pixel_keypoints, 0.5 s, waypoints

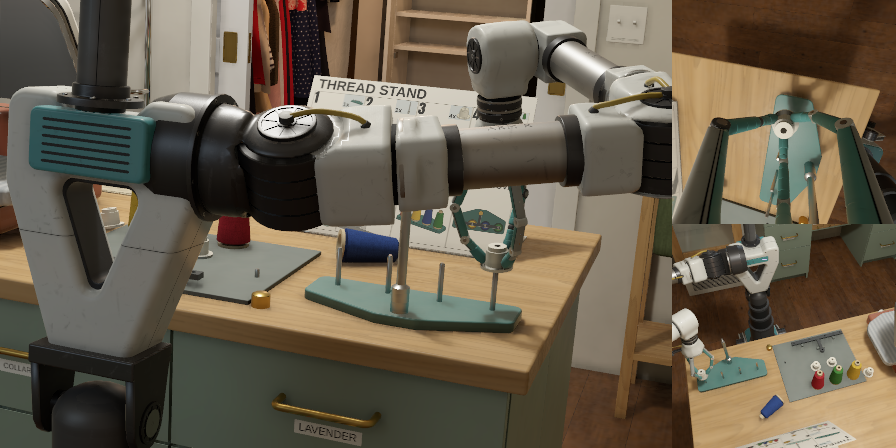R 229 44 1563, 5 92 38, -64 33 -70, 25, tips 0 -17 199, 17 8 199, -19 10 199. Base. Camera 1414, 6 -97 -25

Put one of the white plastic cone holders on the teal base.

R664425503666542497655551504t500506499i497498499m508494497
